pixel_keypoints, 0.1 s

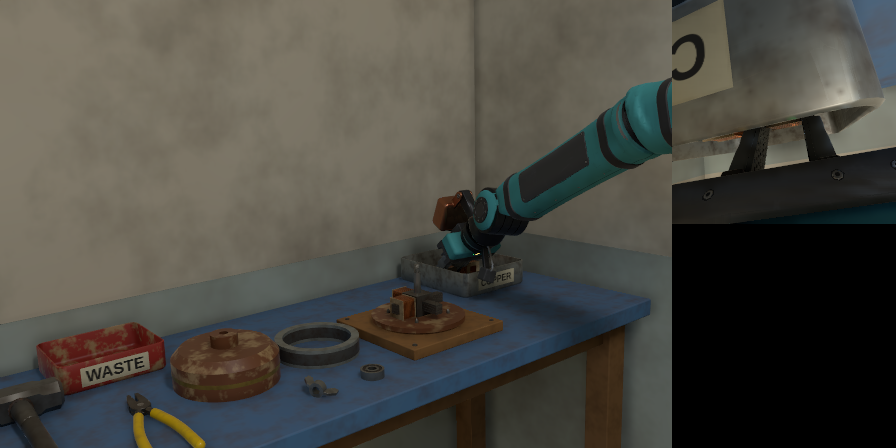R 232 92 1454, -31 51 80, -90 12 -43, 32. Base. Camera 405, -4 -98 -19

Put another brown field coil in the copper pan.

R637522500614564496607566505 B500500500
